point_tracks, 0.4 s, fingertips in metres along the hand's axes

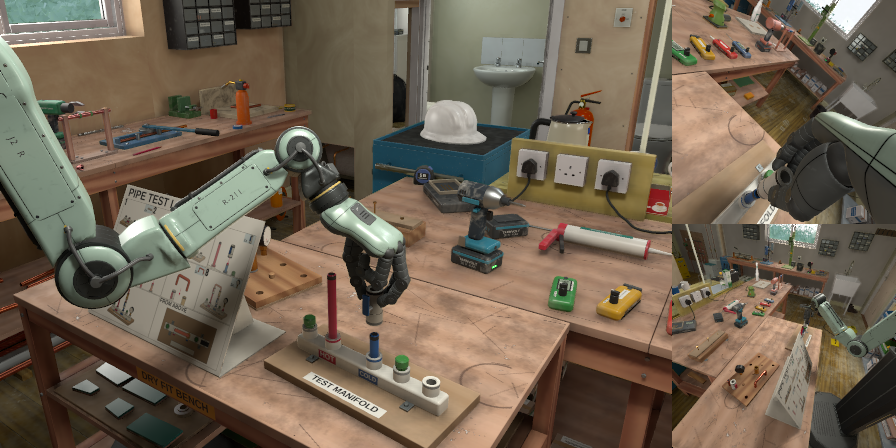R 64 112 970, 1 93 37, 91 14 -38, 18, tips 20 36 148, 31 73 150, 9 73 150, -13 52 68. Base. Camera 1516, -2 -93 -37
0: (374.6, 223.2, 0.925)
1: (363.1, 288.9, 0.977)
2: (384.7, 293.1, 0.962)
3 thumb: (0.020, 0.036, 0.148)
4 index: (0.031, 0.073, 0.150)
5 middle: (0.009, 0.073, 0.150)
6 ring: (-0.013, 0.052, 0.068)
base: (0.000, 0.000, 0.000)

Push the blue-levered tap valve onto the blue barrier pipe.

0: (374.6, 225.0, 0.928)
1: (367.8, 291.4, 0.976)
2: (380.9, 293.9, 0.967)
3 thumb: (0.023, 0.063, 0.139)
4 index: (0.029, 0.059, 0.145)
5 middle: (0.008, 0.059, 0.143)
